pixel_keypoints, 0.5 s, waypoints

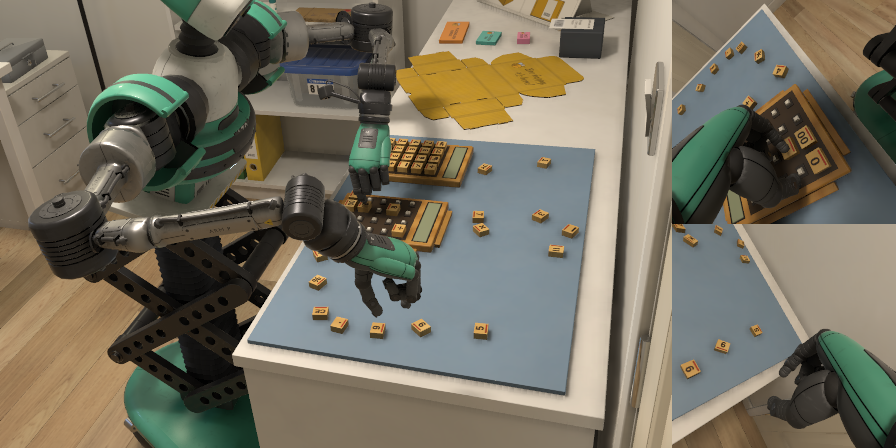R 77 111 1086, 10 83 55, 96 -23 16, 15, tips 14 26 125, 15 68 125, 7 44 74, -10 40 66, -21 39 59. L 61 -65 1531, 14 73 67, 29 -68 68, 17, tips 15 -24 124, 15 -68 125, 6 -44 73, -10 -40 65, -21 -39 59. Base. Camera 844, -9 -83 -55

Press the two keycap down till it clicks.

R548511500544621500565613500t500501500i500501500m500500500r500500499l500500500 L522384504533445506527466503t500500500i499495502m500500501r500500501l500499499 B500500500
